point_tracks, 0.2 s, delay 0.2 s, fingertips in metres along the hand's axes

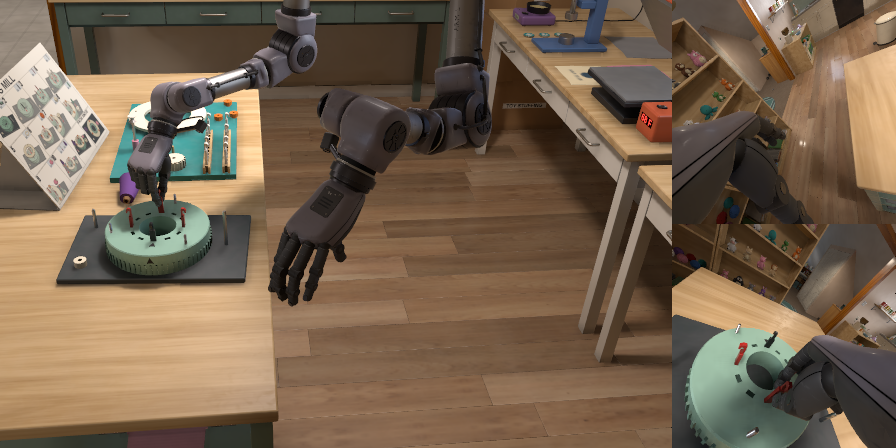R -395 -57 1613, -1 88 47, -38 43 -82, 0, tips 15 37 125, 21 56 126, 5 44 67, -12 42 60, -27 39 54. L -36 67 1028, -3 84 55, 72 -36 59, 96, tips 15 12 123, 26 -105 124, 5 -106 125, -16 -106 122, -40 -102 103. Base. Camera 947, 3 -84 -55
0: (151.5, 146.8, 1.557)
1: (159.9, 195.4, 1.621)
2: (154.7, 199.0, 1.605)
3 thumb: (0.015, 0.037, 0.125)
4 index: (0.021, 0.056, 0.126)
5 middle: (0.005, 0.044, 0.067)
6 ring: (-0.012, 0.042, 0.060)
7 little: (-0.027, 0.039, 0.054)
10: (310.3, 197.5, 0.962)
11: (338.9, 254.1, 1.062)
12: (278.1, 286.9, 0.994)
13 thumb: (0.015, 0.012, 0.123)
14 index: (0.026, -0.105, 0.124)
15 middle: (0.005, -0.106, 0.125)
16 ring: (-0.016, -0.106, 0.122)
17 little: (-0.040, -0.102, 0.103)
base: (0.000, 0.000, 0.000)

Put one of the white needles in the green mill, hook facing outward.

0: (151.4, 146.7, 1.557)
1: (160.9, 194.6, 1.624)
2: (153.6, 199.6, 1.601)
3 thumb: (0.015, 0.031, 0.125)
4 index: (0.022, 0.062, 0.126)
5 middle: (0.005, 0.044, 0.071)
6 ring: (-0.012, 0.041, 0.064)
7 little: (-0.027, 0.038, 0.057)
